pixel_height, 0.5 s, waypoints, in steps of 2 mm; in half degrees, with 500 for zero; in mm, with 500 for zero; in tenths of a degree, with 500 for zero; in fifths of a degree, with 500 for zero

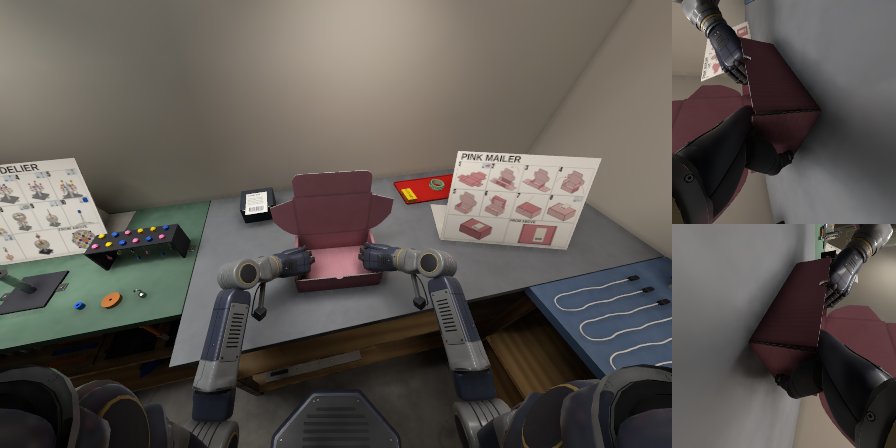R 117 601 410, 0 73 68, -100 2 -3, 4, tips 13 37 123, 20 55 125, 4 57 124, -13 58 121, -28 57 109. L -116 601 391, -8 75 66, -99 -1 -12, 8, tips 14 -36 124, 21 -57 125, 4 -61 125, -13 -57 122, -28 -59 109. Base. Head 0 47. Camera 1424, 0 73 68, 100 0 0

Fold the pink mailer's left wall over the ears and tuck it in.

R370255412502487503497t504514495i500496498m500501500r501499499l500499500 L297264412505497500492t502490497i500504499m500502499r500501499l500502500 B500500500 E500500
